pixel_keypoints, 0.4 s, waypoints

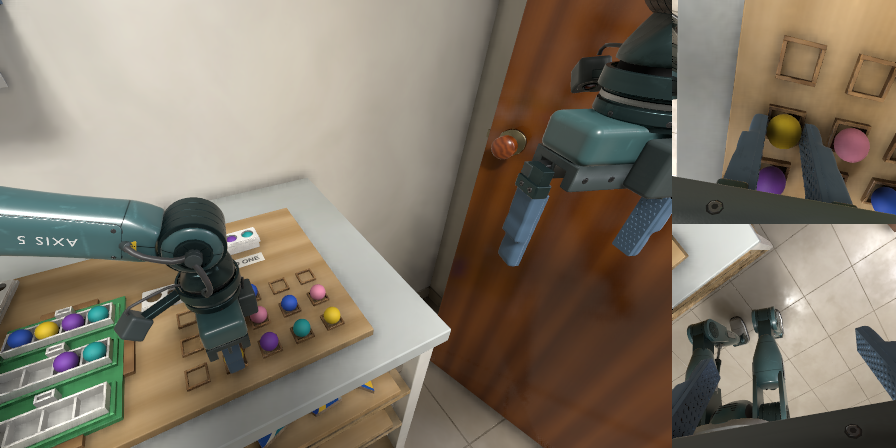R 222 20 303, 0 81 58, 99 -7 10, 110. L -145 180 453, 0 81 59, -45 -52 72, 27. Base. Camera 448, 0 -81 -58

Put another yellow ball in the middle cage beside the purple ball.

R804337500 L372595486390666485396703491 B500500500
